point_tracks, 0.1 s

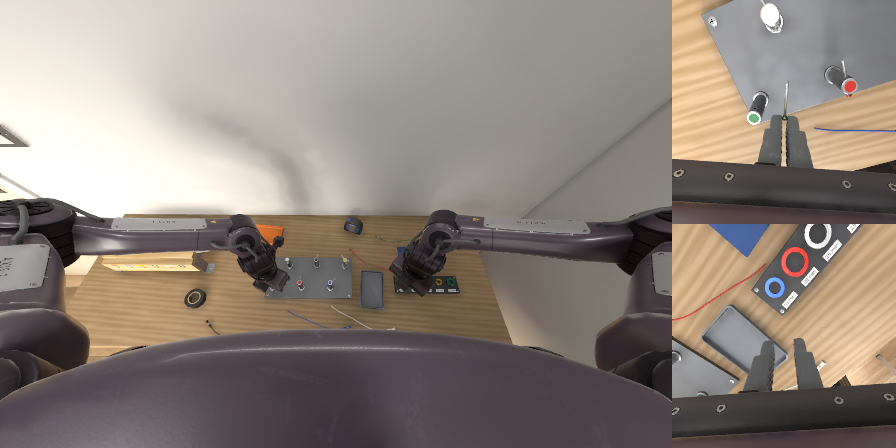R 202 185 678, 0 54 84, 71 60 -38, 19. L -191 194 709, 0 54 84, 91 36 -23, 4. Base. Head 0 57. Camera 786, 0 -54 -84
0: (413.4, 269.8, 0.577)
1: (396.5, 279.6, 0.686)
2: (407.1, 288.6, 0.671)
10: (264.7, 270.4, 0.608)
11: (277.8, 286.0, 0.706)
12: (271.4, 282.7, 0.712)
base: (0.000, 0.000, 0.000)
head: (0.001, 1.001)

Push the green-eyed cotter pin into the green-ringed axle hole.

0: (413.6, 269.8, 0.577)
1: (396.7, 279.6, 0.686)
2: (407.3, 288.6, 0.671)
10: (273.0, 272.2, 0.643)
11: (284.0, 286.4, 0.742)
12: (278.8, 283.8, 0.747)
